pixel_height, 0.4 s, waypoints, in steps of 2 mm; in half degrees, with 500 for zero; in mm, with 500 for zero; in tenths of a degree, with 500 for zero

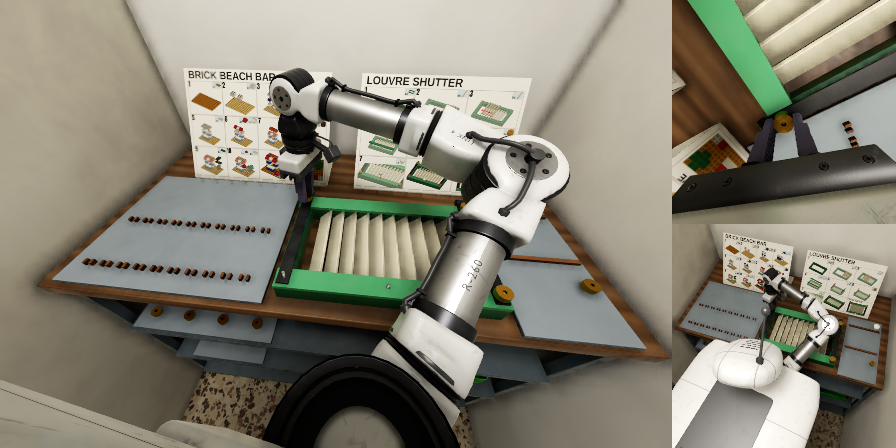R -74 351 446, 0 100 0, -38 0 -92, 25. Base. Camera 1240, 0 72 70, 100 0 0

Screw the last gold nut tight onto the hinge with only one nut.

R305190447500501500512 B500499500
